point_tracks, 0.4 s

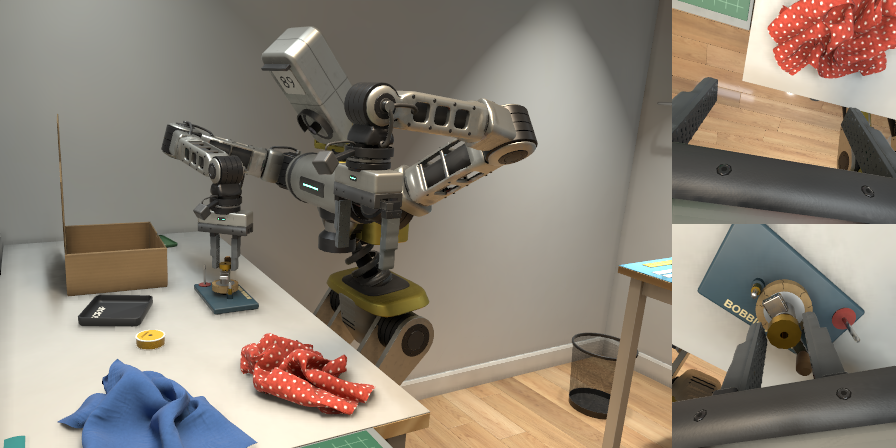R -246 88 1293, -5 97 23, -98 -9 18, 33. L 40 37 854, -5 97 23, -50 -22 84, 110. Base. Camera 477, 5 -97 -23
0: (224.8, 209.7, 1.266)
1: (235.7, 263.8, 1.288)
2: (213.1, 261.2, 1.298)
10: (367.1, 167.1, 0.827)
11: (339.7, 237.7, 0.909)
12: (387.7, 260.5, 0.800)
base: (0.000, 0.000, 0.000)

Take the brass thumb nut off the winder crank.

0: (224.8, 209.7, 1.265)
1: (227.7, 266.0, 1.270)
2: (221.2, 259.1, 1.316)
10: (367.3, 167.1, 0.827)
11: (339.8, 237.7, 0.909)
12: (387.8, 260.5, 0.800)
